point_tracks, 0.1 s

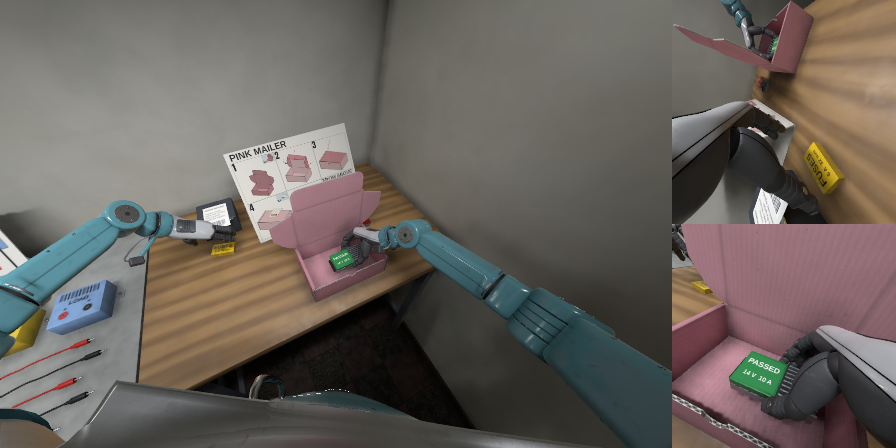R 43 98 689, -43 75 51, -44 -67 60, 48, tips 14 15 124, 20 78 125, 4 79 125. L -369 49 675, -6 31 95, -98 16 -12, 94, tips 15 8 124, 21 -102 126, 4 -101 126. Base. Head 6 48. Camera 1500, 0 -67 -74
0: (368.9, 226.0, 0.628)
1: (354.4, 263.4, 0.669)
2: (343.8, 246.8, 0.710)
3: (0.014, 0.015, 0.124)
4: (0.020, 0.078, 0.125)
5: (0.004, 0.079, 0.125)
10: (190.7, 227.5, 0.561)
11: (192.5, 242.3, 0.668)
12: (232.1, 236.0, 0.682)
13: (0.015, 0.008, 0.124)
14: (0.021, -0.102, 0.126)
15: (0.004, -0.101, 0.126)
base: (0.000, 0.000, 0.000)
head: (0.106, 0.839)

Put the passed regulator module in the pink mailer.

0: (368.3, 229.5, 0.639)
1: (352.9, 264.1, 0.684)
2: (344.8, 251.2, 0.716)
3: (0.017, 0.042, 0.118)
4: (0.020, 0.059, 0.121)
5: (0.004, 0.071, 0.123)
10: (190.6, 227.6, 0.561)
11: (192.5, 242.3, 0.668)
12: (232.1, 236.1, 0.682)
13: (0.015, 0.008, 0.125)
14: (0.021, -0.101, 0.126)
15: (0.004, -0.101, 0.125)
head: (0.104, 0.840)
